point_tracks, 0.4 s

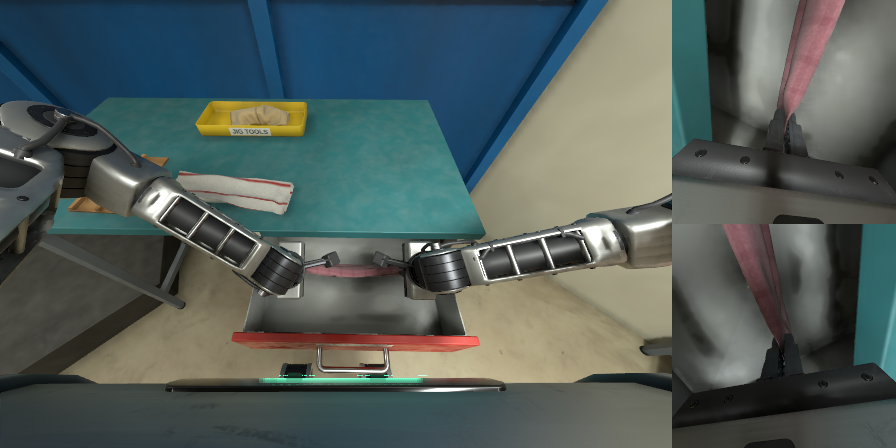R 167 112 551, 1 19 98, 1 -98 19, 4. L -91 111 552, 0 19 98, -1 98 -19, 4. Base. Head 0 55. Camera 1297, 0 -57 -82
0: (421.0, 268.9, 0.433)
1: (403.2, 273.5, 0.549)
2: (402.7, 263.5, 0.553)
10: (288.2, 268.5, 0.434)
11: (298.1, 273.0, 0.550)
12: (298.4, 262.9, 0.554)
base: (0.000, 0.000, 0.000)
head: (-0.002, 0.960)

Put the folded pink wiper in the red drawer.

0: (419.1, 288.9, 0.443)
1: (401.9, 289.8, 0.558)
2: (401.4, 278.8, 0.563)
10: (289.3, 288.5, 0.444)
11: (298.8, 289.2, 0.559)
12: (299.1, 278.4, 0.564)
